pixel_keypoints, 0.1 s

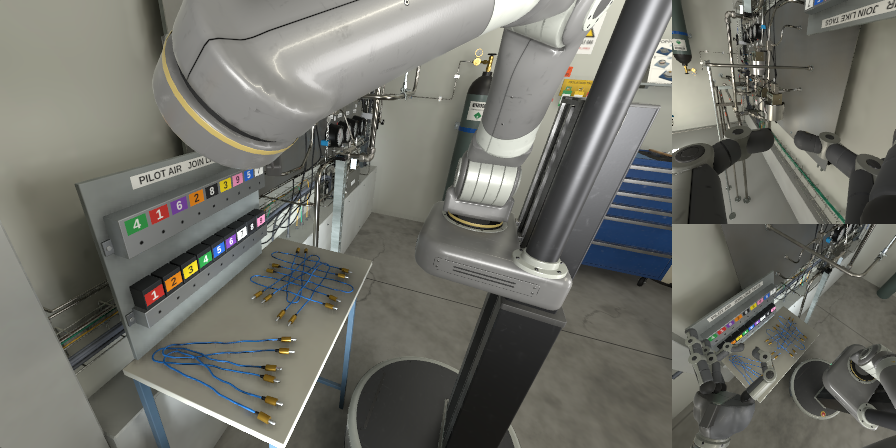R -89 -211 426, -13 -45 88, -99 1 -14, 21, tips 0 -23 158, 30 125 157, 0 21 160, -30 125 157. Camera 1353, 6 -89 -45

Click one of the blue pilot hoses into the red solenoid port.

R431317534450306524424304526t500500501i500500500m500500500r500500500
